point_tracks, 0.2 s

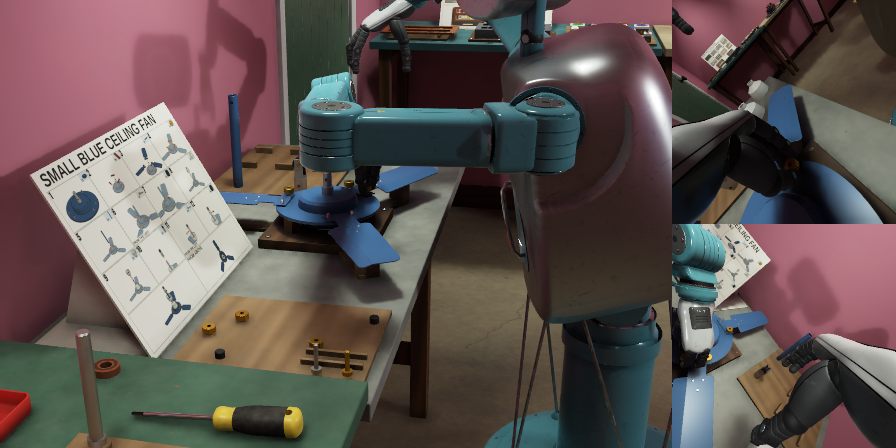R 89 -314 1774, 1 93 36, -100 3 -3, 86, tips 15 -4 124, 21 97 125, 4 98 125. L 56 -76 1693, 2 93 36, -39 34 -86, 11, tips 16 -33 124, 24 -61 125, 6 -58 125. Base. Camera 616, -2 -93 -36
0: (380.0, 3.9, 1.731)
1: (406.4, 64.8, 1.776)
2: (353.2, 66.0, 1.773)
3: (0.015, -0.004, 0.124)
4: (0.021, 0.097, 0.125)
5: (0.004, 0.098, 0.125)
10: (363.8, 121.8, 1.651)
11: (361.3, 185.7, 1.680)
12: (367.4, 180.8, 1.707)
13: (0.016, -0.033, 0.124)
14: (0.024, -0.061, 0.125)
15: (0.006, -0.058, 0.125)
base: (0.000, 0.000, 0.000)

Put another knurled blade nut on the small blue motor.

0: (380.2, 3.8, 1.731)
1: (406.7, 64.7, 1.776)
2: (353.2, 65.8, 1.773)
3: (0.015, -0.005, 0.124)
4: (0.021, 0.096, 0.125)
10: (364.0, 121.8, 1.650)
11: (360.6, 184.4, 1.687)
12: (368.3, 182.1, 1.699)
13: (0.016, -0.045, 0.120)
14: (0.023, -0.054, 0.123)
15: (0.006, -0.053, 0.123)
